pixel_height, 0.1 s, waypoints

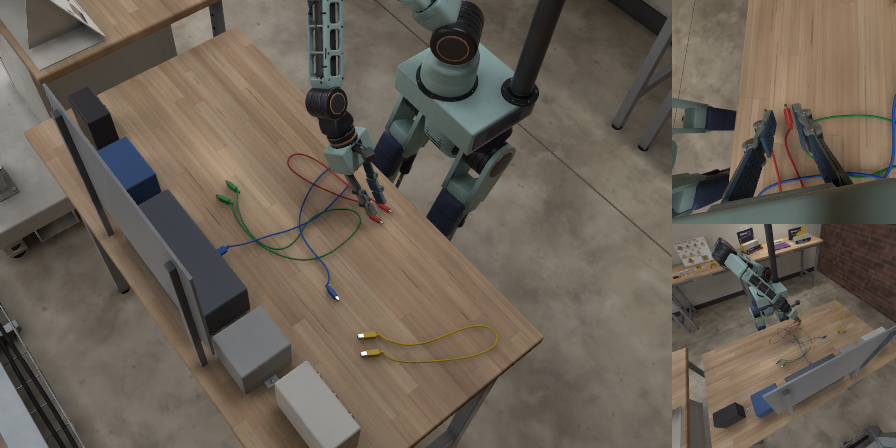R 125 1386 935, 40 86 -30, -58 -1 -82, 28. Base. Camera 1451, 2 85 53, 100 -3 0

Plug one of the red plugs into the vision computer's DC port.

R372204053500501500500 B500500500
